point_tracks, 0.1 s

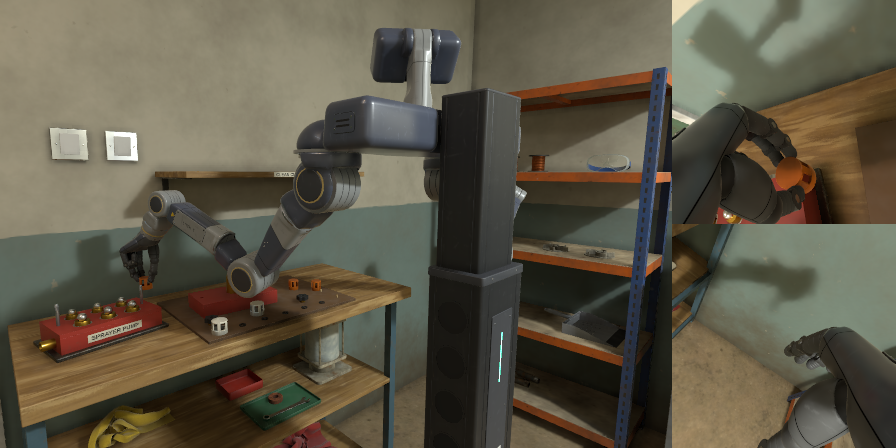R 531 94 1469, 0 99 13, -67 -10 74, 96, tips 15 -12 123, 21 106 124, 4 106 125, -13 107 122, -28 104 102. L -525 145 1074, 0 99 13, 91 6 -41, 25, tips 15 -26 124, 24 -66 126, 7 -66 125, -10 -41 58, -21 -40 53. Base. Camera 398, 0 -99 -13
0: (477.9, 216.2, 1.453)
1: (491.2, 250.2, 1.426)
2: (462.4, 245.8, 1.511)
3: (0.015, -0.012, 0.123)
4: (0.021, 0.106, 0.124)
5: (0.004, 0.106, 0.125)
6: (-0.013, 0.107, 0.122)
7: (-0.028, 0.104, 0.102)
10: (141.4, 232.6, 1.059)
11: (150.1, 276.6, 1.065)
12: (138.4, 274.8, 1.084)
13: (0.015, -0.026, 0.124)
14: (0.024, -0.066, 0.126)
15: (0.007, -0.066, 0.125)
16: (-0.010, -0.041, 0.058)
17: (-0.021, -0.040, 0.053)
base: (0.000, 0.000, 0.000)

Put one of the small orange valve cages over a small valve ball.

0: (477.9, 216.2, 1.453)
1: (491.3, 250.2, 1.426)
2: (462.4, 245.8, 1.512)
10: (121.2, 231.1, 1.012)
11: (128.7, 276.8, 1.022)
12: (120.0, 275.7, 1.033)
13: (0.016, -0.035, 0.122)
14: (0.023, -0.061, 0.124)
15: (0.006, -0.062, 0.124)
16: (-0.010, -0.041, 0.057)
17: (-0.021, -0.041, 0.052)
